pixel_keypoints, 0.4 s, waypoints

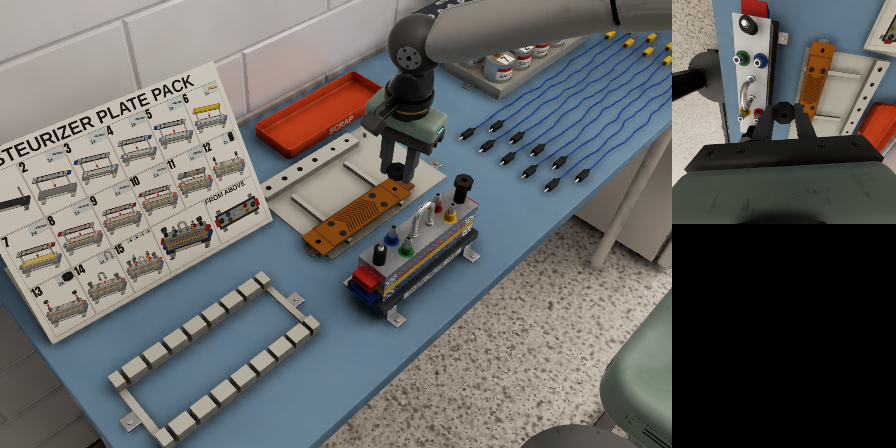R 96 -85 999, -4 67 74, -84 -43 34, 29. Base. Camera 1724, 4 -68 -73

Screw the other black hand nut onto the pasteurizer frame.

R557399424554495436543488425 B500500500
